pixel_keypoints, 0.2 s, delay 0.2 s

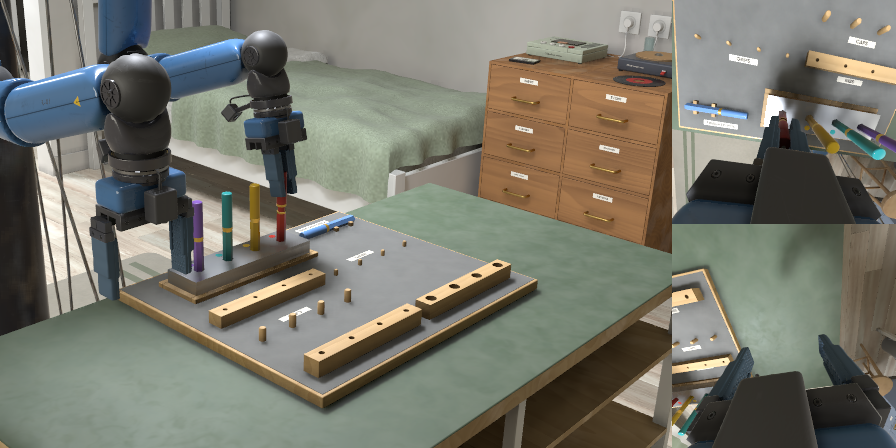R -225 59 1106, -2 93 36, -68 25 -69, 94. L -88 -60 1563, 12 97 22, -68 25 -69, 16. Base. Camera 1474, 3 -93 -36

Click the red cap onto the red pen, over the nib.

R306430500349553500270594500 L437357504442464508450460501 B500500500
